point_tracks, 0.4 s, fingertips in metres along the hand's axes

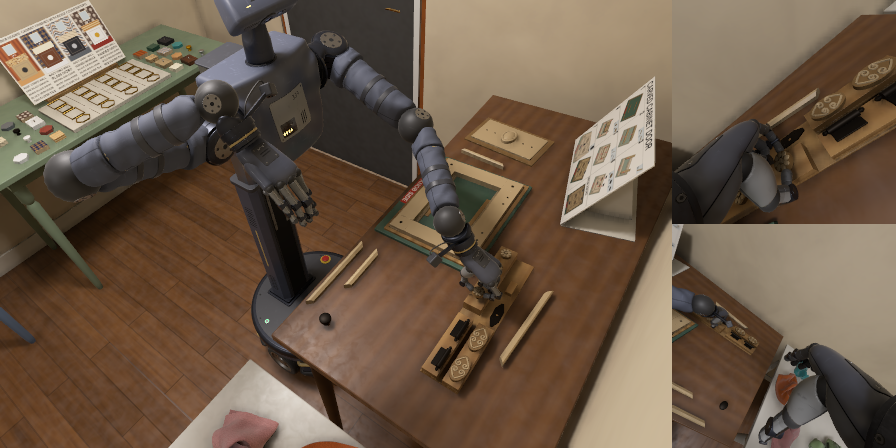R -90 -44 884, 11 68 72, 78 39 -49, 96, tips 15 -12 123, 21 106 124, 4 106 125, -13 107 122, -28 104 102. L 360 177 1167, 11 68 72, -78 -39 49, 14, tips 17 -26 106, 18 -67 108, 6 -44 66, -10 -42 59, -22 -41 53. Base. Camera 1052, -11 -68 -72
0: (275.0, 150.3, 0.797)
1: (266.5, 189.3, 0.912)
2: (310.9, 211.4, 0.856)
3 thumb: (0.015, -0.012, 0.123)
4 index: (0.021, 0.106, 0.124)
5 middle: (0.004, 0.106, 0.125)
6 ring: (-0.013, 0.107, 0.122)
7 little: (-0.028, 0.104, 0.102)
10: (483.2, 263.4, 1.080)
11: (471.2, 289.7, 1.175)
12: (483.9, 296.0, 1.159)
13 thumb: (0.017, -0.026, 0.106)
14 index: (0.018, -0.067, 0.108)
15 middle: (0.006, -0.044, 0.066)
16 ring: (-0.010, -0.042, 0.059)
17 little: (-0.022, -0.041, 0.053)
base: (0.000, 0.000, 0.000)

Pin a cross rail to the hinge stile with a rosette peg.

0: (275.2, 150.3, 0.797)
1: (266.6, 189.3, 0.912)
2: (311.0, 211.5, 0.856)
10: (481.3, 246.2, 1.086)
11: (470.2, 274.1, 1.180)
12: (481.2, 279.4, 1.165)
13 thumb: (0.017, -0.029, 0.105)
14 index: (0.018, -0.063, 0.107)
16 ring: (-0.011, -0.041, 0.059)
17 little: (-0.021, -0.041, 0.053)
